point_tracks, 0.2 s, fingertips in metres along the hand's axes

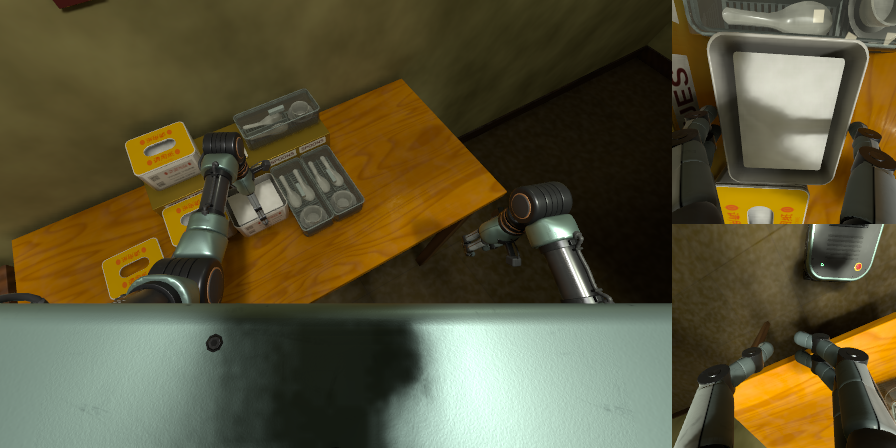R 361 60 730, -1 41 91, -99 9 -5, 23, tips 0 -20 146, 12 19 147, -12 19 147. L -242 -73 855, 2 41 91, 49 79 -36, 126, tips 0 81 142, 12 -79 144, -12 -78 144. Base. Head 0 65. Camera 834, 0 -42 -91
0: (503.6, 227.6, 0.621)
1: (486.3, 245.9, 0.731)
2: (469.9, 247.5, 0.729)
3 thumb: (0.000, -0.020, 0.146)
4 index: (0.012, 0.019, 0.147)
5 middle: (-0.012, 0.019, 0.147)
10: (239.9, 175.9, 0.745)
11: (262.8, 217.9, 0.828)
12: (243.7, 180.2, 0.882)
13 thumb: (0.000, 0.081, 0.142)
14 index: (0.012, -0.079, 0.144)
15 middle: (-0.012, -0.078, 0.144)
base: (0.000, 0.000, 0.000)
head: (0.000, 1.140)

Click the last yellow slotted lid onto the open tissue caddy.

0: (503.6, 227.7, 0.621)
1: (486.3, 246.0, 0.731)
2: (469.9, 247.6, 0.729)
3 thumb: (0.000, -0.021, 0.146)
10: (237.7, 171.7, 0.728)
11: (261.3, 215.0, 0.811)
12: (241.8, 176.7, 0.864)
13 thumb: (0.000, 0.080, 0.142)
14 index: (0.012, -0.079, 0.143)
